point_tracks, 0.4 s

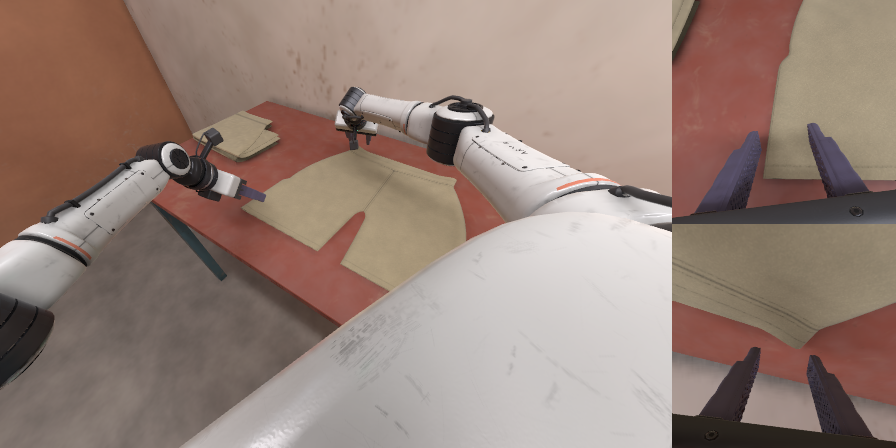R 88 -313 828, 16 -2 99, -97 -21 15, 54. L -242 -87 647, 24 9 97, 91 33 -26, 54. Base. Head -35 50. Camera 1290, 0 -64 -77
0: (356.6, 125.2, 0.710)
1: (368.6, 139.9, 0.823)
2: (349.0, 136.9, 0.834)
10: (220.8, 181.6, 0.531)
11: (261.7, 196.7, 0.638)
12: (240.9, 189.1, 0.657)
base: (0.000, 0.000, 0.000)
head: (-0.611, 0.874)

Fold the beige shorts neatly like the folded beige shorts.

0: (353.5, 131.4, 0.734)
1: (365.6, 145.1, 0.847)
2: (346.6, 141.9, 0.859)
10: (222.9, 188.1, 0.550)
11: (262.3, 202.0, 0.656)
12: (242.4, 194.0, 0.675)
